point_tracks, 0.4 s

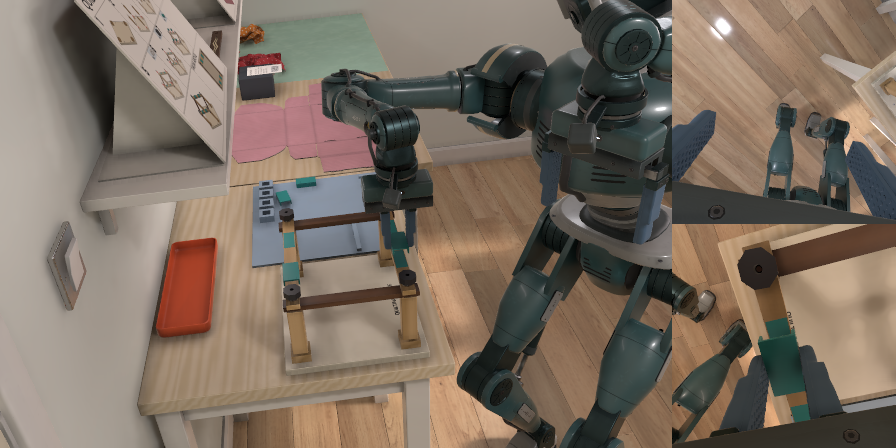R 107 26 1147, 8 83 55, -99 11 -2, 27. L 302 -14 787, 8 83 55, -65 -37 66, 110. Base. Camera 840, -8 -83 -55
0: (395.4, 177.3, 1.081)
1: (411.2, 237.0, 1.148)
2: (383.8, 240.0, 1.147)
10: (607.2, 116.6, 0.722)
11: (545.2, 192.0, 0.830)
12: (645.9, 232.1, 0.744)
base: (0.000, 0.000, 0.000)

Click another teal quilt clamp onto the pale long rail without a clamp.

0: (396.4, 178.3, 1.078)
1: (404.4, 238.8, 1.144)
2: (392.7, 240.2, 1.144)
10: (607.0, 116.4, 0.722)
11: (545.1, 191.9, 0.830)
12: (645.7, 232.0, 0.744)
